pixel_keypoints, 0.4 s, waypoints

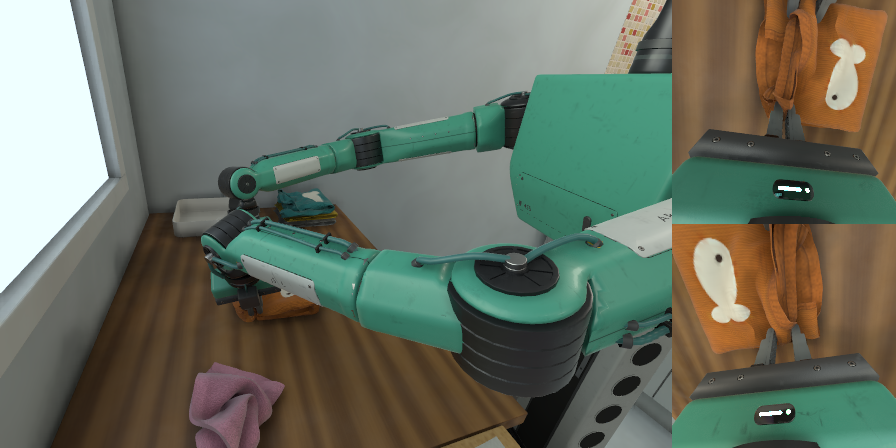R -191 111 750, 9 96 26, -94 17 -30, 22. L -161 166 634, -4 68 73, 96 -18 22, 5. Base. Camera 1227, 8 -91 -41

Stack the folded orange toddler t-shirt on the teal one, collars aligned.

R408496499429566501400573493 L408571500424621499414624501 B500500500
